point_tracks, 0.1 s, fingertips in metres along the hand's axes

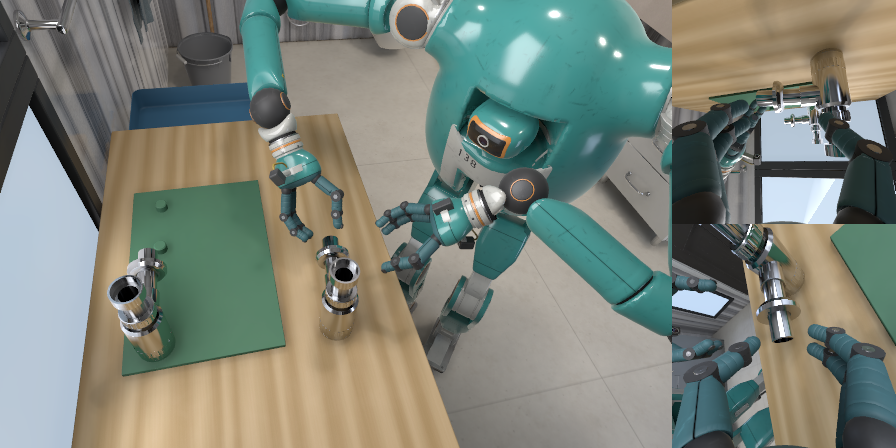R -29 5 833, 38 91 14, -86 30 41, 52, tips 0 -35 145, 12 34 147, -12 34 147. L 92 36 776, -84 37 40, -2 71 -71, 78, tips 0 48 146, 12 -47 147, -12 -47 147. Base. Camera 1508, 7 -63 -77
0: (294.3, 166.5, 0.816)
1: (336.2, 220.1, 0.819)
2: (303.6, 231.4, 0.848)
3 thumb: (0.000, -0.035, 0.145)
4 index: (0.012, 0.034, 0.147)
5 middle: (-0.012, 0.034, 0.147)
10: (452.2, 217.9, 0.729)
11: (389.2, 265.1, 0.742)
12: (385.9, 223.9, 0.811)
13 thumb: (0.000, 0.048, 0.146)
14 index: (0.012, -0.047, 0.147)
15 middle: (-0.012, -0.047, 0.147)
base: (0.000, 0.000, 0.000)

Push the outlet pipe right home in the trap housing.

0: (285.3, 149.8, 0.812)
1: (329.3, 203.1, 0.812)
2: (292.7, 216.5, 0.846)
3 thumb: (0.000, -0.040, 0.145)
4 index: (0.012, 0.039, 0.147)
5 middle: (-0.012, 0.039, 0.147)
10: (452.2, 217.8, 0.729)
11: (389.3, 265.1, 0.742)
12: (385.9, 223.7, 0.811)
